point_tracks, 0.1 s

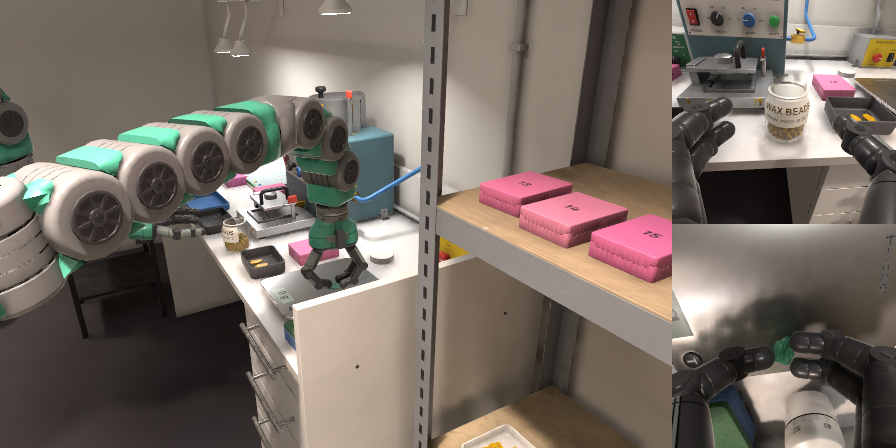R -1 122 1021, 4 92 38, 93 -17 31, 11, tips 0 -16 129, 12 12 130, -12 12 130. L -328 -1 1225, 93 -4 37, 36 35 -86, 86, tips 0 52 146, 12 -51 147, -12 -51 147. Camera 542, -4 -92 -39
0: (332.0, 229.2, 0.975)
1: (327.1, 287.4, 1.016)
2: (341.8, 284.1, 1.026)
3: (0.000, -0.016, 0.129)
4: (0.012, 0.012, 0.130)
5: (-0.012, 0.012, 0.130)
10: (139.8, 224.7, 1.180)
11: (197.6, 230.9, 1.179)
12: (191.7, 215.2, 1.270)
13: (0.000, 0.052, 0.146)
14: (0.012, -0.051, 0.147)
15: (-0.012, -0.051, 0.147)

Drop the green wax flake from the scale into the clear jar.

0: (329.9, 227.0, 0.976)
1: (327.8, 284.5, 1.020)
2: (337.3, 282.3, 1.026)
3: (0.000, -0.013, 0.128)
4: (0.012, 0.010, 0.129)
5: (-0.012, 0.010, 0.129)
10: (139.9, 224.7, 1.180)
11: (197.7, 230.9, 1.179)
12: (191.8, 215.1, 1.271)
14: (0.012, -0.052, 0.147)
15: (-0.012, -0.052, 0.147)
